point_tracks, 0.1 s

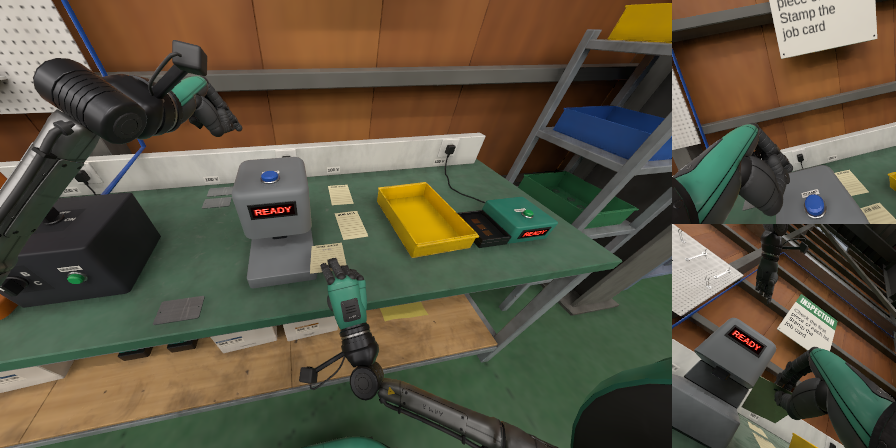R -17 104 535, -27 -41 87, -7 -89 -44, 0, tips 15 41 124, 24 53 125, 6 53 125, -10 43 56, -22 42 51. L -190 -184 441, 35 19 92, 28 91 -30, 0, tips 21 -44 80, 17 -47 124, 6 -44 74, -10 -40 67, -22 -39 60. Camera 532, 1 -76 -65
0: (343.1, 305.9, 0.431)
1: (327.7, 271.8, 0.539)
2: (327.0, 264.7, 0.531)
3: (0.015, 0.041, 0.124)
4: (0.024, 0.053, 0.125)
5: (0.006, 0.053, 0.125)
6: (-0.010, 0.043, 0.056)
7: (-0.022, 0.042, 0.051)
10: (171.7, 76.8, 0.331)
11: (235.3, 129.8, 0.438)
12: (233.8, 121.4, 0.444)
13: (0.021, -0.044, 0.080)
14: (0.017, -0.047, 0.124)
15: (0.006, -0.044, 0.074)
16: (-0.010, -0.040, 0.067)
17: (-0.022, -0.039, 0.060)

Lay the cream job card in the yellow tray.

0: (367.2, 290.7, 0.442)
1: (349.1, 259.0, 0.550)
2: (348.9, 251.9, 0.541)
3: (0.016, 0.047, 0.122)
4: (0.022, 0.049, 0.123)
5: (0.006, 0.050, 0.123)
7: (-0.021, 0.041, 0.052)
10: (171.8, 76.9, 0.331)
11: (235.3, 129.8, 0.438)
12: (233.8, 121.5, 0.444)
14: (0.017, -0.048, 0.125)
17: (-0.022, -0.038, 0.060)
